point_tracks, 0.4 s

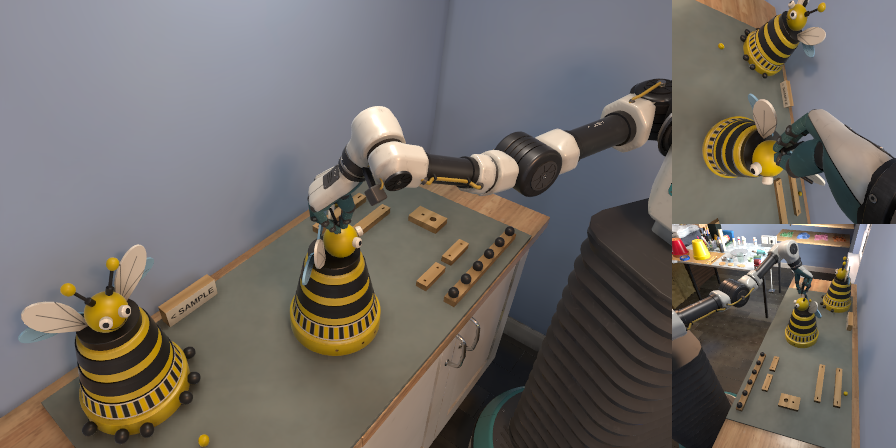R 4 1 954, 20 58 79, -98 18 11, 1, tips 16 38 124, 24 51 125, 6 58 125, -11 43 56, -22 42 51. Base. Camera 928, -1 -77 -63
0: (323.6, 183.2, 0.859)
1: (342.7, 222.3, 0.953)
2: (332.0, 224.3, 0.956)
3: (0.016, 0.038, 0.124)
4: (0.024, 0.051, 0.125)
5: (0.006, 0.058, 0.125)
6: (-0.011, 0.043, 0.056)
7: (-0.022, 0.042, 0.051)
base: (0.000, 0.000, 0.000)

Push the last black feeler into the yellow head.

0: (326.6, 184.9, 0.860)
1: (344.3, 224.1, 0.954)
2: (334.1, 225.9, 0.956)
3: (0.015, 0.051, 0.120)
4: (0.023, 0.048, 0.125)
5: (0.006, 0.047, 0.120)
6: (-0.011, 0.044, 0.055)
